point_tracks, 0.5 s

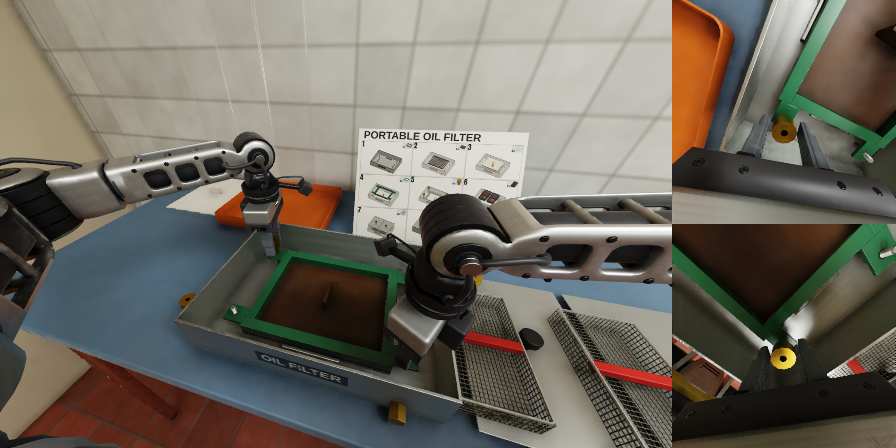R 111 179 327, 0 81 59, 72 -41 56, 39. L -144 45 515, 0 82 58, -2 58 -82, 39. Base. Head 19 36. Camera 404, 0 -81 -58
0: (432.0, 294.5, 0.257)
1: (399.9, 361.0, 0.310)
2: (421.4, 332.0, 0.344)
10: (262.3, 196.2, 0.445)
11: (268.8, 251.2, 0.491)
12: (275.2, 234.5, 0.539)
base: (0.000, 0.000, 0.000)
head: (0.331, 0.620)

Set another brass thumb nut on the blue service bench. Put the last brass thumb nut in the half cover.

0: (432.0, 294.6, 0.257)
1: (390.9, 338.2, 0.336)
2: (432.7, 354.1, 0.318)
10: (262.8, 196.2, 0.445)
11: (259.0, 245.7, 0.505)
12: (285.1, 239.4, 0.524)
